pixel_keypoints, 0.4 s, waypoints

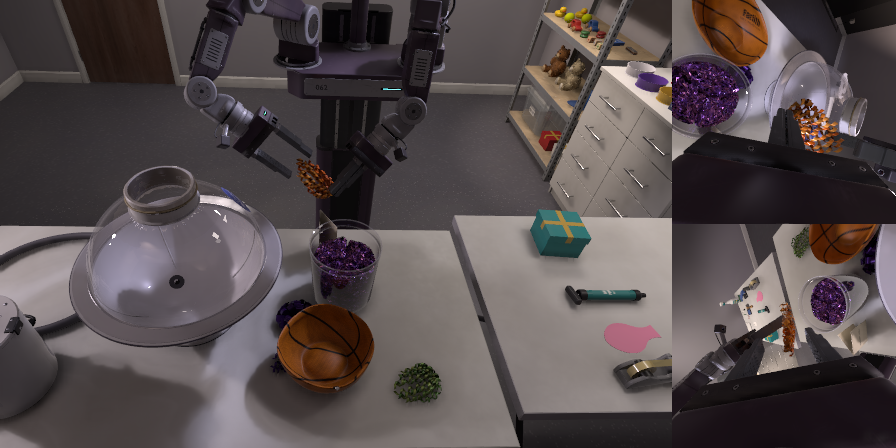R -95 -148 1022, 76 51 40, -65 54 54, 71. L -1 -86 1063, -68 70 22, -69 -49 -53, 1. Camera 1072, 4 -74 -68

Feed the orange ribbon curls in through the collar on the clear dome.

R437385525487411525465444523 L532395500495443498503452502
